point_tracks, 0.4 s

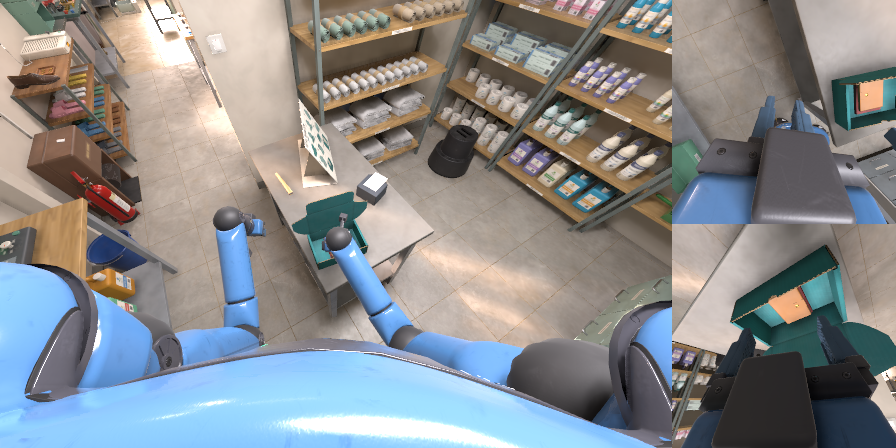R 12 88 858, 2 19 98, -100 2 2, 90. L -286 32 830, 2 19 98, 100 0 -2, 26. Base. Camera 929, 0 -54 -84
0: (337.9, 242.7, 0.740)
1: (352.5, 245.8, 0.857)
2: (323.8, 246.3, 0.859)
10: (244.2, 225.7, 0.712)
11: (264.0, 231.5, 0.830)
12: (251.6, 231.5, 0.831)
base: (0.000, 0.000, 0.000)

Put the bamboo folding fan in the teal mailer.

0: (337.9, 242.5, 0.742)
1: (352.5, 245.7, 0.858)
2: (323.9, 246.2, 0.860)
10: (244.3, 225.5, 0.713)
11: (264.1, 231.4, 0.831)
12: (251.7, 231.4, 0.832)
base: (-0.022, 0.071, -0.139)
